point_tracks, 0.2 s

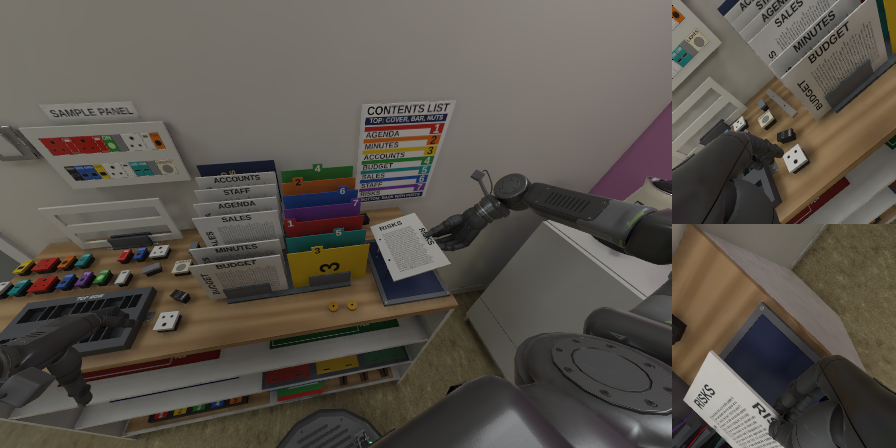R 264 34 637, -95 31 8, 26 57 78, 0, tips 16 40 124, 21 53 126, 5 52 125, -12 48 122, -27 49 110. L -396 231 391, -1 74 67, 8 67 -74, 96, tips 15 12 123, 21 -106 124, 4 -106 125, -13 -107 122, -28 -104 102. Base. Camera 580, 1 -74 -67
0: (469.9, 221.8, 0.627)
1: (428.2, 233.2, 0.629)
2: (427.7, 236.9, 0.645)
3: (0.016, 0.040, 0.124)
4: (0.021, 0.053, 0.126)
5: (0.005, 0.052, 0.125)
6: (-0.012, 0.048, 0.122)
7: (-0.027, 0.049, 0.110)
10: (49.5, 325.5, 0.310)
11: (82.9, 396.6, 0.348)
12: (128.1, 322.2, 0.434)
13: (0.015, 0.012, 0.123)
14: (0.021, -0.106, 0.124)
15: (0.004, -0.106, 0.125)
16: (-0.013, -0.107, 0.122)
17: (-0.028, -0.104, 0.102)
base: (0.000, 0.000, 0.000)

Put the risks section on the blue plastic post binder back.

0: (468.6, 223.4, 0.631)
1: (427.1, 235.0, 0.634)
2: (426.7, 238.6, 0.650)
3: (0.017, 0.076, 0.104)
4: (0.018, 0.027, 0.111)
5: (0.005, 0.048, 0.123)
6: (-0.011, 0.041, 0.119)
10: (49.4, 325.6, 0.310)
11: (82.8, 396.7, 0.348)
12: (128.1, 322.2, 0.433)
